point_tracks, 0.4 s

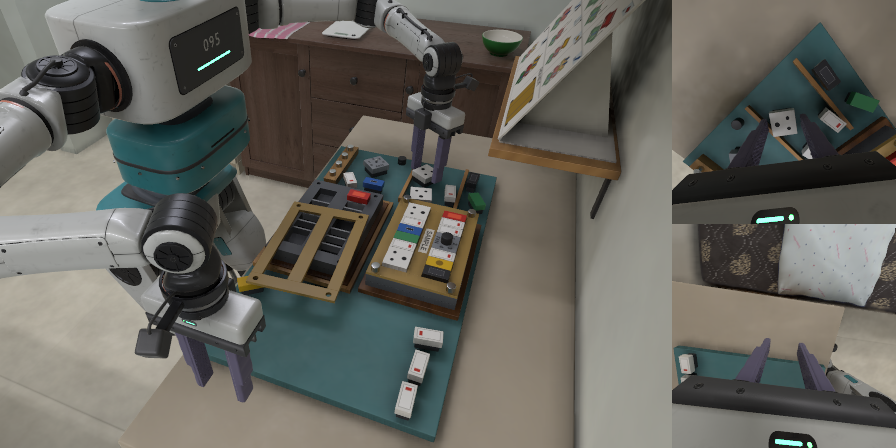R -147 207 623, 1 77 64, -93 -23 29, 50. L 210 -125 1099, 0 77 64, 56 53 -63, 59. Base. Camera 658, 0 -77 -64
0: (206.3, 323.0, 0.547)
1: (246.4, 389.5, 0.613)
2: (200.4, 372.1, 0.634)
10: (432.4, 122.3, 1.022)
11: (437.6, 177.0, 1.074)
12: (414.2, 161.3, 1.124)
base: (0.000, 0.000, 0.000)

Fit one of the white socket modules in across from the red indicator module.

10: (432.3, 122.2, 1.022)
11: (433.6, 174.3, 1.082)
12: (417.8, 163.7, 1.116)
